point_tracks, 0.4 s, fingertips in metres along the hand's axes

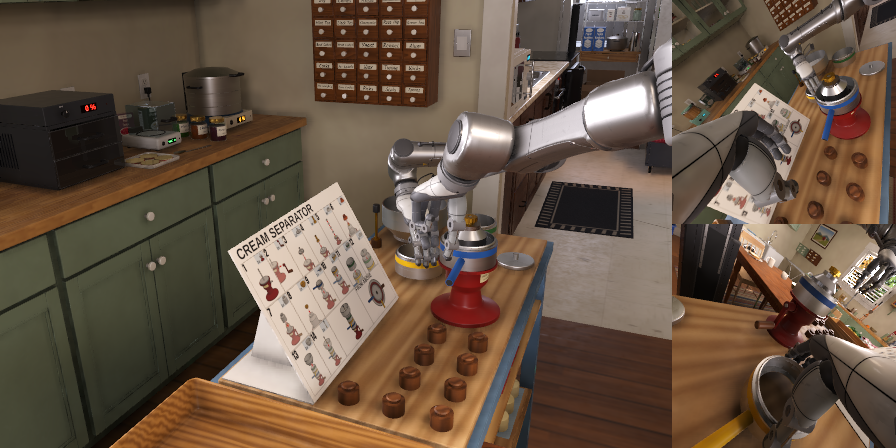R 214 74 1534, 4 96 27, 17 26 -95, 104, tips 9 -8 133, 26 121 131, 6 121 133, -12 117 129. L 177 37 1045, 2 94 35, 42 31 -85, 39, tips 14 -23 134, 26 -79 136, 7 -79 135, -11 -43 71. Base. Camera 679, -2 -93 -35
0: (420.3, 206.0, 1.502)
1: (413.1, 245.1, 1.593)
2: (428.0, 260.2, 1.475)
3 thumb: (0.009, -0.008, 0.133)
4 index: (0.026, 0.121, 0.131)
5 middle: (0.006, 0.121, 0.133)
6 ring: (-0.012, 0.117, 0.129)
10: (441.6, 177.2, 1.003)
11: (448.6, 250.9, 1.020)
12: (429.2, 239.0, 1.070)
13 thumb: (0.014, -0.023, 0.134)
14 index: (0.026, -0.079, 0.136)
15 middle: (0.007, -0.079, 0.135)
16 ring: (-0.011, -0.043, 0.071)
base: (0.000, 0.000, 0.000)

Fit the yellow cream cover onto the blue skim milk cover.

0: (421.1, 205.3, 1.501)
1: (414.3, 244.9, 1.589)
2: (428.5, 259.2, 1.478)
3 thumb: (0.012, 0.008, 0.136)
4 index: (0.025, 0.117, 0.133)
5 middle: (0.007, 0.114, 0.135)
6 ring: (-0.011, 0.111, 0.130)
10: (441.7, 177.1, 1.003)
11: (448.7, 250.8, 1.020)
12: (429.3, 239.0, 1.070)
14 index: (0.025, -0.078, 0.135)
16 ring: (-0.011, -0.043, 0.070)
